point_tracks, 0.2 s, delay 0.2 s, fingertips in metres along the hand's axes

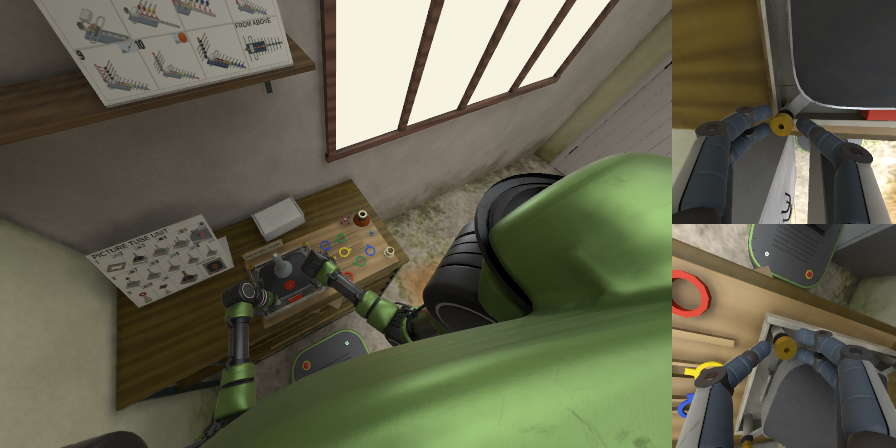R -57 243 950, -14 66 74, -61 53 -59, 27, tips 0 -23 146, 12 22 147, -12 21 147. L -280 338 891, -22 56 80, 94 -11 34, 27, tips 0 23 146, 12 -22 147, -12 -22 147. Base. Camera 1820, 0 -52 -85
0: (324.5, 265.5, 0.862)
1: (325.1, 276.5, 0.964)
2: (317.8, 284.1, 0.936)
3 thumb: (0.000, -0.023, 0.146)
4 index: (0.012, 0.022, 0.147)
5 middle: (-0.012, 0.021, 0.147)
10: (263.6, 299.1, 0.796)
11: (270.7, 306.6, 0.899)
12: (258.4, 309.3, 0.883)
13 thumb: (0.000, 0.023, 0.146)
14 index: (0.012, -0.022, 0.147)
15 middle: (-0.012, -0.022, 0.147)
base: (0.000, 0.000, 0.000)

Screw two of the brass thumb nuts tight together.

0: (317.9, 264.2, 0.864)
1: (320.1, 275.4, 0.967)
2: (322.5, 284.9, 0.934)
5 middle: (-0.012, 0.021, 0.146)
10: (259.6, 293.7, 0.806)
11: (267.6, 302.4, 0.908)
12: (261.2, 313.2, 0.876)
